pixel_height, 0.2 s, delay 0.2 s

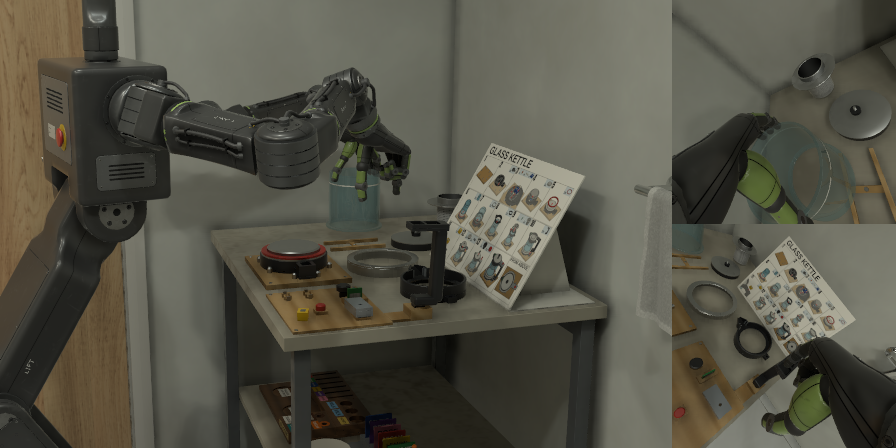R 82 374 1760, -1 100 0, 75 0 66, 47, tips 16 5 124, 15 90 125, 6 43 74, -10 41 66, -22 39 59. L 54 470 2390, -3 100 0, -79 -2 -61, 96, tips 16 23 117, 21 -113 119, 4 -115 120, -12 -112 119, -28 -108 99. Base. Camera 623, 0 24 97, 100 0 0

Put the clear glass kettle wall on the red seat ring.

R377189251500500500499t500500500i500500500m500500500r500500500l500501500 L355174158500500500500t498477507i498515505m500507502r501510503l500500500 B499500500
